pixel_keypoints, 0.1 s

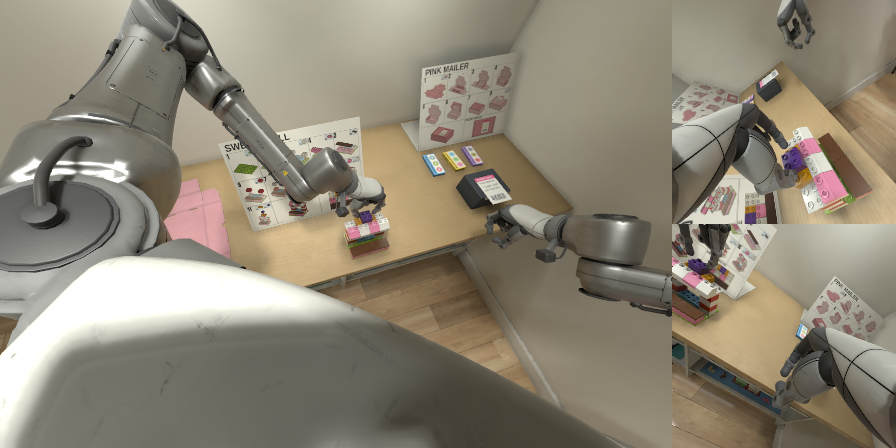R 424 33 618, 0 48 88, -25 -85 47, 0, tips 18 40 125, 18 65 127, 7 47 75, -11 44 67. L 90 -34 677, 1 48 88, -95 29 -15, 21, tips 14 -24 134, 18 -76 135, 7 -48 71, -11 -45 63. Base. Head 24 61. Camera 722, 0 -48 -88

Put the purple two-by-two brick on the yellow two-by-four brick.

R687482500662532485649503515t495472505i498527505m499501503r500499504 L536429441523474449540467452t498509500i498490500m499501507r500502507 B500500500 E500500
